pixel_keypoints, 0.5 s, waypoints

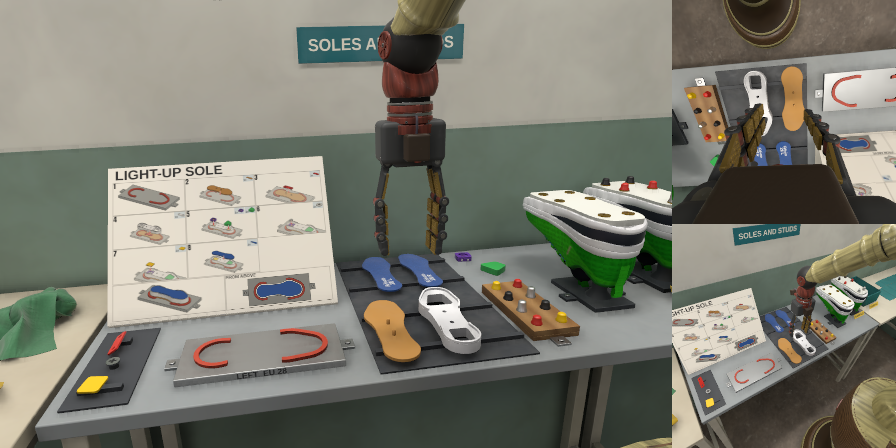R 111 24 676, 4 95 30, -99 7 -9, 64. Base. Camera 1202, -4 -95 -30

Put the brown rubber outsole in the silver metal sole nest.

R567497545592601543540607542 B500500500
